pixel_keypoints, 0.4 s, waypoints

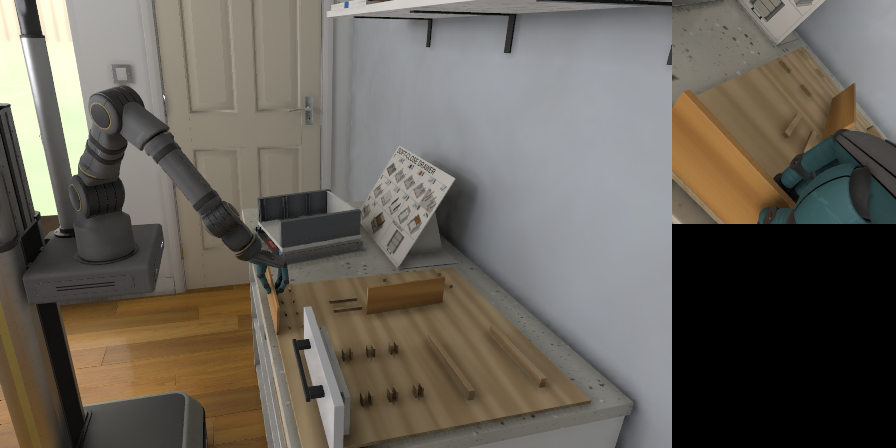R -149 153 1113, -3 93 37, 97 -7 23, 1, tips 13 32 104, 19 45 105, 4 46 105. Base. Camera 627, 2 -93 -37

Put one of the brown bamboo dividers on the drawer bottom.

R436456475434531477440530476t501515494i499491496m500495497 B500500500
